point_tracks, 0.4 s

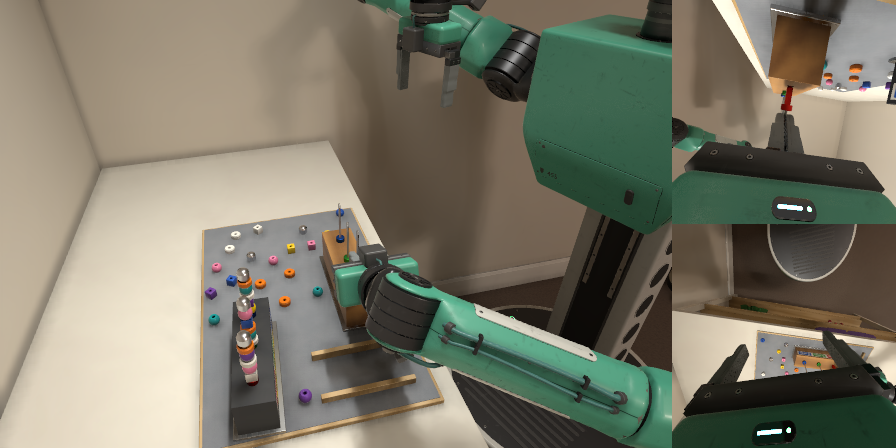R 161 -245 843, 3 82 57, 53 47 -71, 110. L 35 55 722, -20 -22 95, -97 15 -17, 2. Camera 587, -3 -82 -57
0: (428.5, 19.6, 0.775)
1: (400.3, 81.1, 0.889)
2: (447.8, 99.6, 0.797)
10: (379.4, 284.3, 0.608)
11: (350.1, 259.1, 0.721)
12: (363.9, 256.8, 0.724)

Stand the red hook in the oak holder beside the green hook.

0: (428.6, 19.6, 0.775)
1: (400.4, 81.1, 0.889)
2: (447.9, 99.6, 0.797)
10: (379.3, 290.3, 0.614)
11: (350.8, 264.3, 0.726)
12: (363.2, 262.2, 0.730)
